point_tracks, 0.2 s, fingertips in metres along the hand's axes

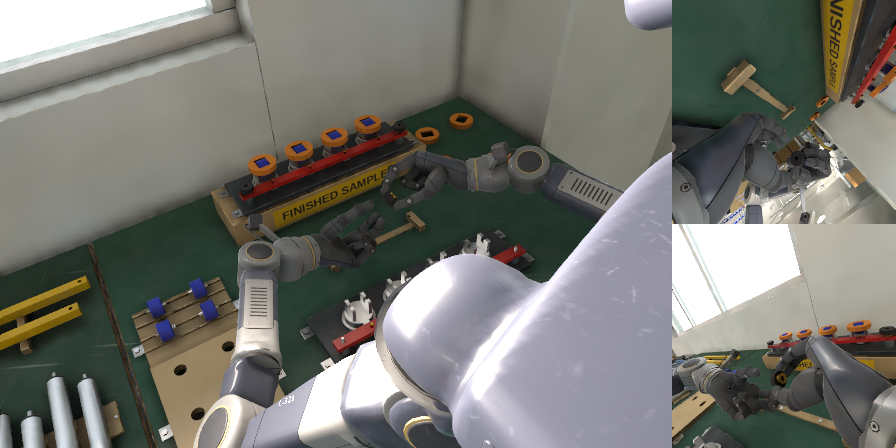R 105 -51 970, -78 63 4, -57 -73 38, 20, tips 14 29 124, 24 64 126, 7 64 125, -10 43 56, -22 42 51. L 64 -18 966, 77 -64 6, -32 -46 -83, 41, tips 15 -19 125, 23 -75 125, 7 -75 126, -10 -40 66, -22 -39 60. Base. Camera 760, -8 -73 -68
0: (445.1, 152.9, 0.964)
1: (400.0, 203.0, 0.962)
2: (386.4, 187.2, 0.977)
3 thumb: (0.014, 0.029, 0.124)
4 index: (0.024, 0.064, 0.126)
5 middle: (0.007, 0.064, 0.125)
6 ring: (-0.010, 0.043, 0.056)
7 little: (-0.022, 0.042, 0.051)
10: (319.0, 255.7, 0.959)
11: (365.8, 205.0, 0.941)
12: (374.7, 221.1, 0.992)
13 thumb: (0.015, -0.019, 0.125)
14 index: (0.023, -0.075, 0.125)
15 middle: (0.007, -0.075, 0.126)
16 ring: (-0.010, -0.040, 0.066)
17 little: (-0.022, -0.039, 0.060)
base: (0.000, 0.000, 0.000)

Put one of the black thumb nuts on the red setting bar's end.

0: (445.3, 152.9, 0.964)
1: (397.5, 199.9, 0.965)
2: (389.0, 190.1, 0.974)
3 thumb: (0.016, 0.043, 0.120)
4 index: (0.023, 0.056, 0.124)
5 middle: (0.006, 0.060, 0.123)
7 little: (-0.021, 0.041, 0.051)
10: (325.4, 250.3, 0.958)
11: (372.4, 199.3, 0.942)
12: (380.6, 216.0, 0.992)
14 index: (0.023, -0.074, 0.126)
15 middle: (0.007, -0.074, 0.126)
17 little: (-0.021, -0.039, 0.059)
